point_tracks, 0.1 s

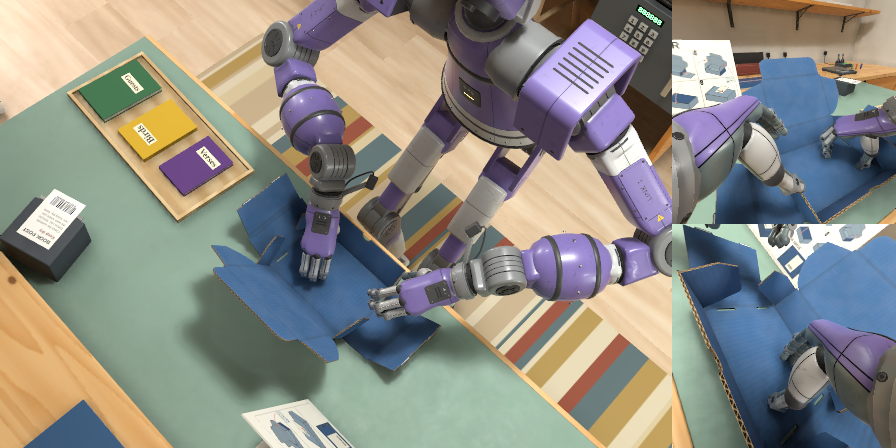R -27 72 1589, -8 50 87, -18 85 -50, 53, tips 15 12 124, 21 80 125, 4 81 125, -13 81 122. L 98 116 1452, -53 5 85, 77 -39 50, 68, tips 15 -1 125, 21 -83 126, 4 -86 125, -13 -83 122. Base. Camera 2167, 7 -49 -87
0: (325.8, 229.6, 1.486)
1: (325.3, 243.1, 1.608)
2: (318.3, 274.6, 1.571)
3: (0.015, 0.012, 0.124)
4: (0.021, 0.080, 0.125)
5: (0.004, 0.081, 0.125)
6: (-0.013, 0.081, 0.122)
10: (429.0, 287.6, 1.350)
11: (405.4, 276.0, 1.474)
12: (370.1, 296.6, 1.430)
13: (0.015, -0.001, 0.125)
14: (0.021, -0.083, 0.126)
15: (0.004, -0.086, 0.125)
16: (-0.013, -0.083, 0.122)
base: (0.000, 0.000, 0.000)

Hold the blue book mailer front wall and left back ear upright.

0: (325.8, 230.2, 1.485)
1: (325.1, 244.1, 1.606)
2: (318.4, 274.4, 1.571)
3: (0.016, 0.018, 0.124)
4: (0.022, 0.085, 0.126)
5: (0.005, 0.082, 0.126)
10: (428.6, 288.4, 1.350)
11: (402.8, 277.9, 1.471)
12: (372.1, 295.9, 1.433)
13: (0.015, -0.011, 0.125)
14: (0.021, -0.080, 0.126)
15: (0.004, -0.081, 0.125)
16: (-0.013, -0.081, 0.122)
